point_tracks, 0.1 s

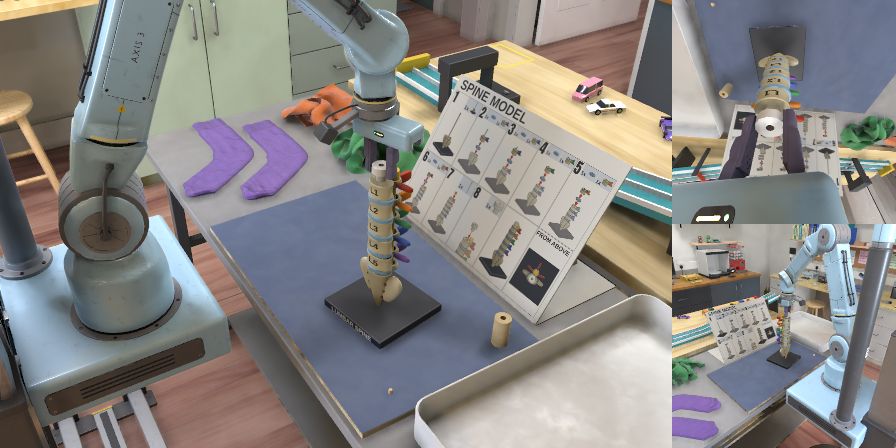R 59 -94 1096, 2 81 58, -76 -36 53, 28. Base. Camera 871, -2 -82 -58
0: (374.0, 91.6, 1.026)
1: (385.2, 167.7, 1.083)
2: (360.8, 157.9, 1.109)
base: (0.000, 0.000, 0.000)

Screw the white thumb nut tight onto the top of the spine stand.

0: (378.0, 91.3, 1.029)
1: (379.6, 165.1, 1.091)
2: (373.8, 159.3, 1.106)
